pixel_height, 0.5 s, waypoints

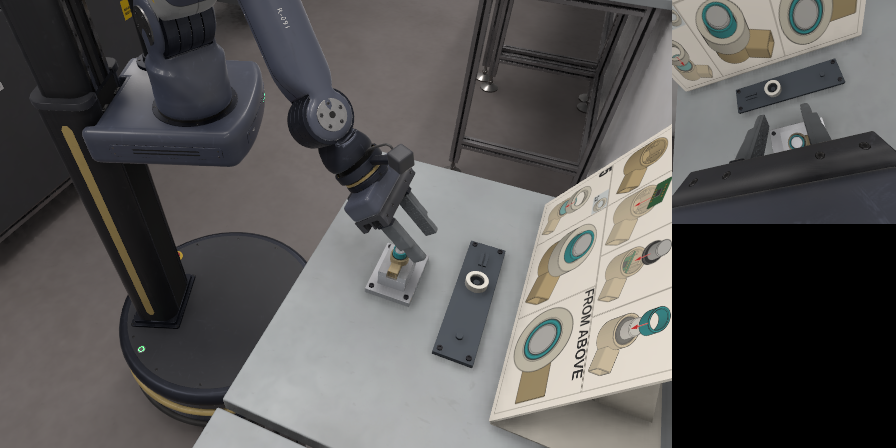R 118 546 494, 63 73 -28, -41 0 -91, 45. Camera 633, 0 72 69, 100 1 0

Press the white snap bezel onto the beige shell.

R476265050501500501501
